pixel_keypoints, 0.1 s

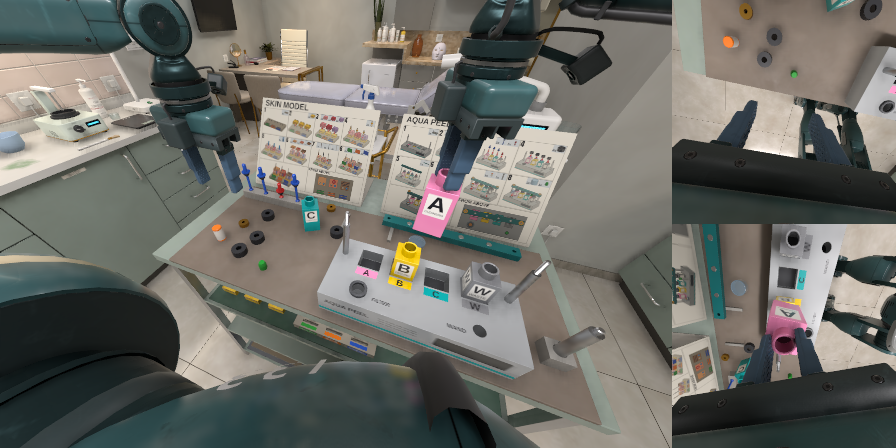R 162 -71 322, 0 74 68, -2 68 -74, 27. L -209 -78 399, -1 73 68, 93 26 -26, 64. Base. Camera 478, 0 -73 -68

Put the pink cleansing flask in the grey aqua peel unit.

R593322627567435586574457613 L354325499402441499365426499 B500500500
